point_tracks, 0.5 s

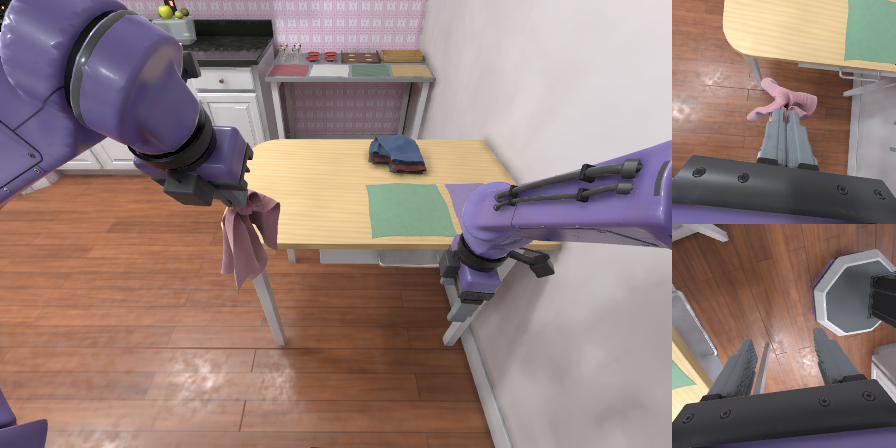R 219 136 516, -1 71 71, -10 70 -70, 66. L -139 -40 378, 4 29 96, 100 6 -6, 5. Base. Head 5 45. Camera 1389, 0 -71 -71
0: (475.9, 256.1, 0.431)
1: (447.9, 276.7, 0.546)
2: (457.0, 317.8, 0.486)
10: (184.5, 144.9, 0.263)
11: (242.6, 194.6, 0.377)
12: (224.8, 193.6, 0.379)
base: (0.000, 0.000, 0.000)
head: (0.088, 0.786)

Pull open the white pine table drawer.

0: (476.5, 256.1, 0.431)
1: (448.3, 276.7, 0.546)
2: (457.6, 317.8, 0.486)
10: (186.8, 145.0, 0.265)
11: (244.6, 194.7, 0.379)
12: (225.5, 193.5, 0.380)
base: (0.000, 0.000, 0.063)
head: (0.089, 0.786)
